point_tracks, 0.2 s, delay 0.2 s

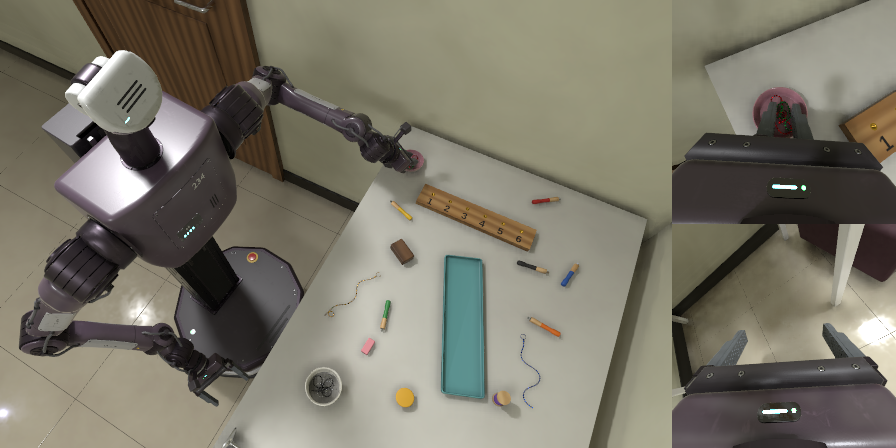R -325 505 1347, 58 67 46, -76 66 0, 110. L 239 -206 1393, 63 3 78, 47 78 -42, 21. Base. Camera 1954, -2 -46 -89
0: (200.6, 367.6, 1.292)
1: (244.9, 374.2, 1.347)
2: (212.8, 402.0, 1.347)
10: (390.3, 151.8, 1.300)
11: (414.0, 162.5, 1.385)
12: (406.9, 153.3, 1.402)
base: (0.000, 0.000, 0.000)

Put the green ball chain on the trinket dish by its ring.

0: (200.5, 367.7, 1.292)
1: (244.9, 374.2, 1.347)
2: (212.8, 402.1, 1.347)
10: (385.4, 149.0, 1.270)
11: (413.7, 164.5, 1.346)
12: (399.5, 145.8, 1.380)
